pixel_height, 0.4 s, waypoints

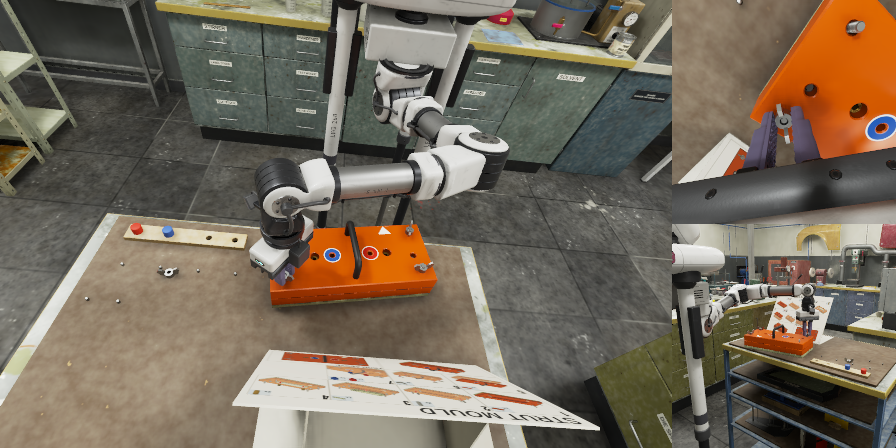R -44 548 336, 0 100 0, 56 0 83, 17. Base. Camera 649, 7 76 65, 100 -10 0

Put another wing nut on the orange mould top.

R284273099500552500534 B500500500
